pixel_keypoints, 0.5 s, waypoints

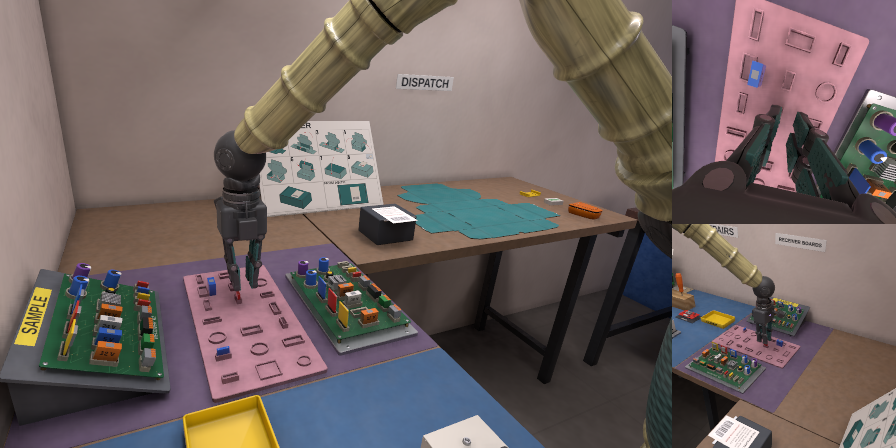R -177 98 790, -6 93 36, 91 -10 41, 19. Base. Camera 448, 6 -93 -37

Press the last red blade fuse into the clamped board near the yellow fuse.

R402492502393582502413578502 B500500501
